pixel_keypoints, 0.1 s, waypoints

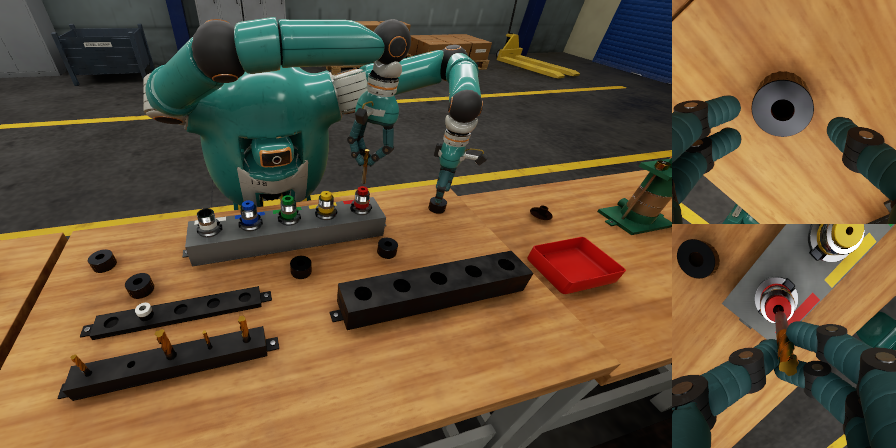R 72 -148 743, -12 77 62, -87 -38 31, 0, tips 0 -9 145, 12 10 147, -12 1 144. L 288 -88 900, -3 77 63, -40 57 -72, 54, tips 0 36 145, 12 -35 146, -12 -36 147. Base. Camera 549, 3 -78 -63

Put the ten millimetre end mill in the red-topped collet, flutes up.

R540332506533412505526408505t500508497i500487494m500499499 L612405519599472521604454514t500501500i500500500m500499500 B501499500
